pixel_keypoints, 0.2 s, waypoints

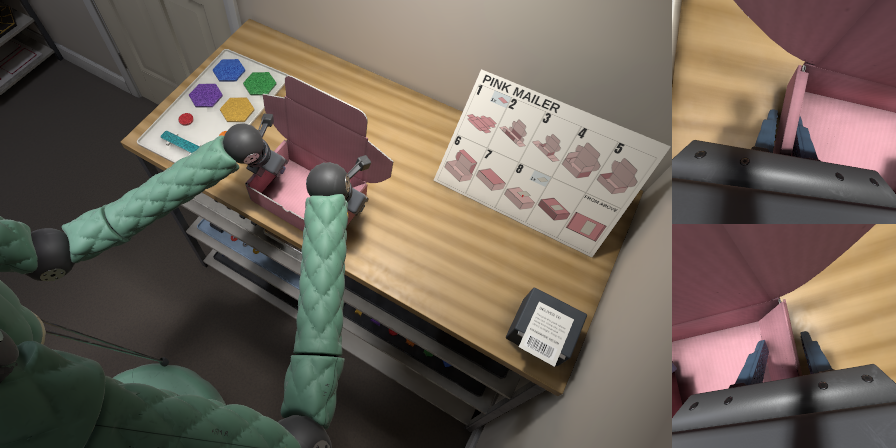R 36 -54 1218, 25 13 96, 83 49 -28, 46. L -156 -150 1312, 24 14 96, 83 48 -28, 20. Base. Camera 1095, -2 -48 -87

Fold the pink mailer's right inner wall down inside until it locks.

R501457516503462513522479515 L422397502446420502434409502 B500500500
